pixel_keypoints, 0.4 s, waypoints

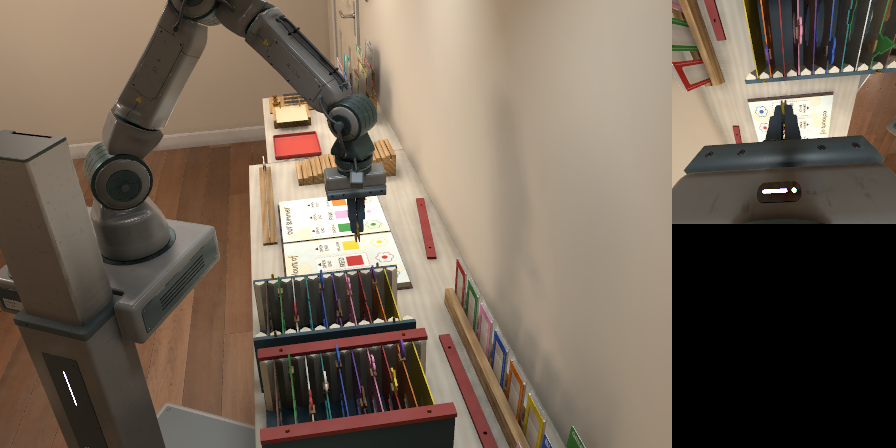R 41 2 1214, 5 85 53, -99 11 -8, 2. Base. Camera 847, -5 -85 -52

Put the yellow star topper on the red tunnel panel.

R525476397532563402523565402 B500500500
